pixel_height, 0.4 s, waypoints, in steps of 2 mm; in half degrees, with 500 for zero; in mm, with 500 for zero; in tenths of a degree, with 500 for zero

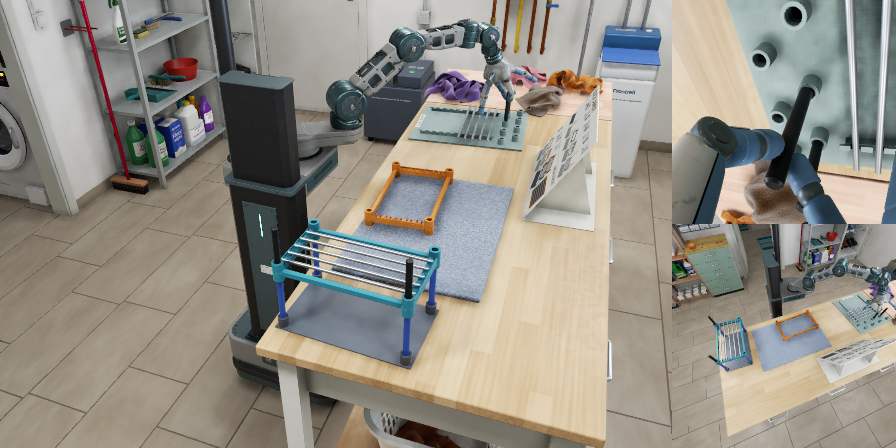R 590 808 2043, 41 90 12, -26 0 96, 7, tips 0 -13 156, 110 0 149, 0 12 157, -110 0 149. Base. Camera 1812, -2 55 84, 100 4 0

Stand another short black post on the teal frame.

R505093518501511501493t500525482i491500506m500461468r509500506 B500500500
